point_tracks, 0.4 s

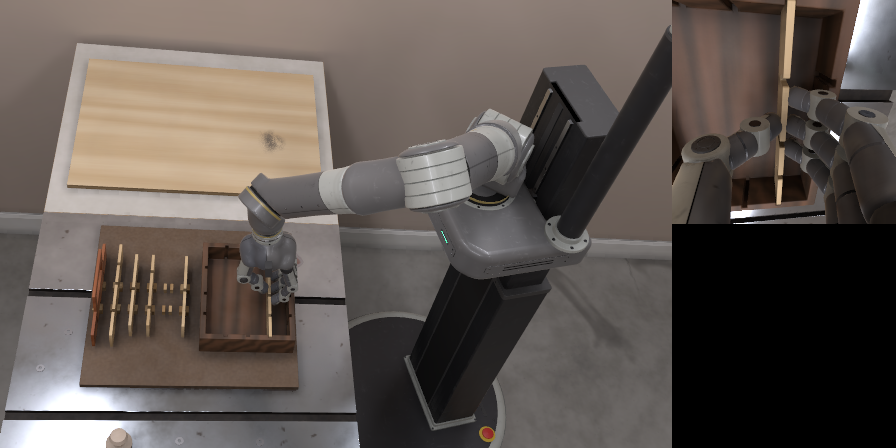R -141 131 1768, -4 63 78, 100 -3 8, 0, tips 0 -13 175, 30 10 177, 0 10 178, -30 10 177. Base. Camera 2384, 16 -63 -76
0: (267.2, 250.4, 1.675)
1: (263.8, 284.8, 1.767)
2: (273.2, 284.4, 1.769)
3: (0.000, -0.013, 0.175)
4: (0.030, 0.010, 0.177)
5: (0.000, 0.010, 0.178)
6: (-0.030, 0.010, 0.177)
base: (0.000, 0.000, 0.000)

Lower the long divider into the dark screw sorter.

0: (273.7, 250.6, 1.676)
1: (270.0, 284.9, 1.769)
2: (279.4, 284.6, 1.770)
3: (0.000, 0.006, 0.165)
4: (0.030, -0.001, 0.173)
5: (0.000, -0.002, 0.173)
6: (-0.030, -0.002, 0.172)
